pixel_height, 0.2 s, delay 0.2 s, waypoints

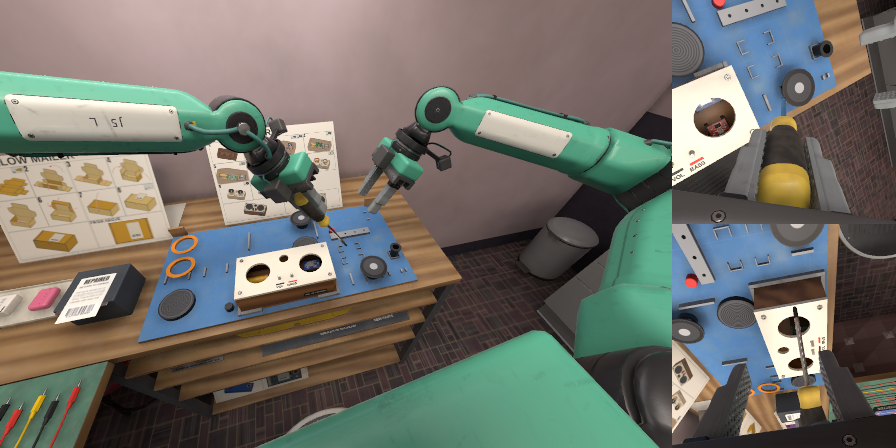R 73 324 413, -50 86 -12, 24 0 -97, 55. L -46 315 369, 48 87 11, 85 -42 -31, 29. Base. Camera 575, 0 70 72, 100 0 0

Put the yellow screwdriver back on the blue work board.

R338194271496500517500 L304204256475455464472 B500500500
